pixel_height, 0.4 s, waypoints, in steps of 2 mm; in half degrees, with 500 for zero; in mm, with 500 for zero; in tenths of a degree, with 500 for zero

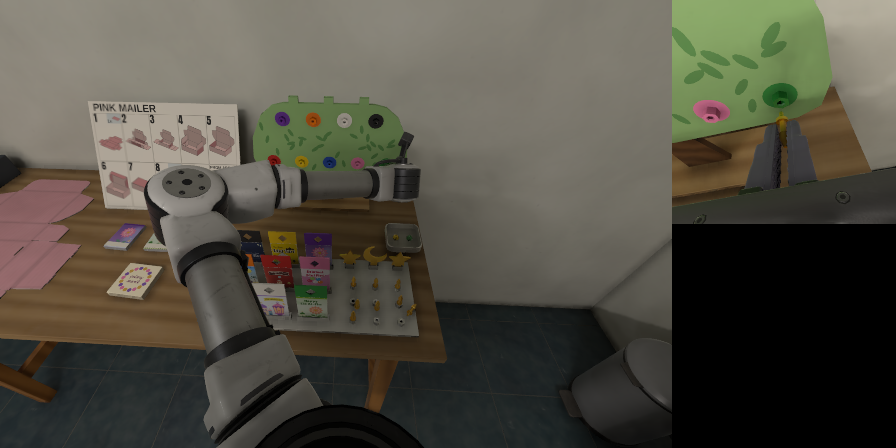R 134 439 644, 4 50 86, 100 0 -5, 8. Base. Camera 1342, 0 69 72, 100 0 0

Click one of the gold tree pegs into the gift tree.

R386172451500499500492
